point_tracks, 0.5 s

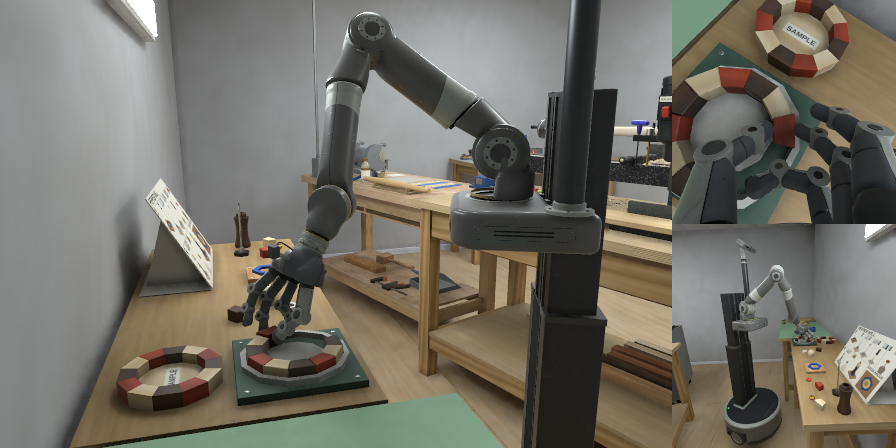R -128 208 1044, -43 89 -12, -67 -23 70, 26, tips 0 -26 176, 30 43 178, 0 23 179, -30 -25 119. Base. Camera 1366, -2 -97 -22
0: (298.0, 272.5, 1.058)
1: (278.5, 330.6, 1.028)
2: (265.2, 322.1, 1.060)
3: (0.000, -0.026, 0.176)
4: (0.030, 0.043, 0.178)
5: (0.000, 0.023, 0.179)
6: (-0.030, -0.025, 0.119)
base: (0.000, 0.000, 0.000)

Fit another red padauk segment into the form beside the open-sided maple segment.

0: (298.2, 275.4, 1.060)
1: (278.5, 333.4, 1.030)
2: (265.5, 325.0, 1.061)
3: (0.000, -0.029, 0.177)
5: (0.000, 0.020, 0.177)
